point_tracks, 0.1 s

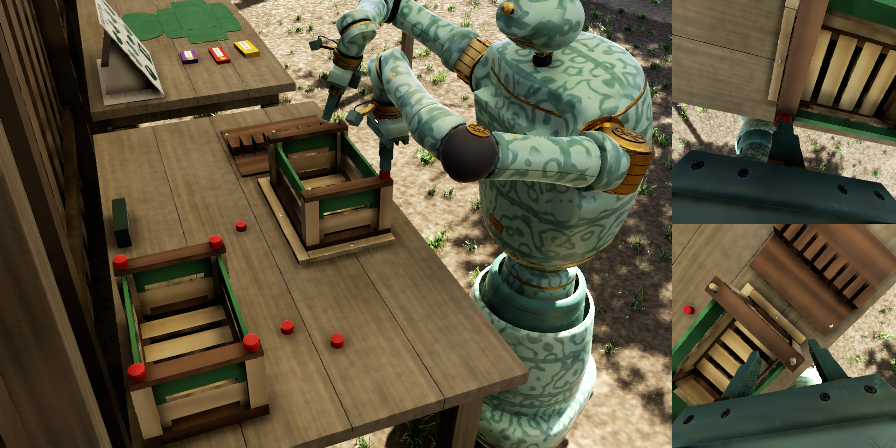R -11 -281 1552, -27 74 61, 24 -57 79, 66. L 105 -126 1354, 0 81 59, -34 -55 76, 0. Base. Camera 869, 0 -81 -59
0: (344.3, 63.4, 1.479)
1: (326.0, 115.1, 1.519)
2: (334.7, 100.2, 1.586)
10: (387.0, 112.3, 1.284)
11: (382.6, 161.5, 1.362)
12: (386.4, 166.0, 1.347)
base: (0.000, 0.000, 0.000)

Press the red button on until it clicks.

0: (344.2, 63.4, 1.479)
1: (326.0, 115.2, 1.519)
2: (334.7, 100.2, 1.586)
10: (386.8, 114.7, 1.287)
11: (382.2, 163.8, 1.365)
12: (386.0, 168.3, 1.350)
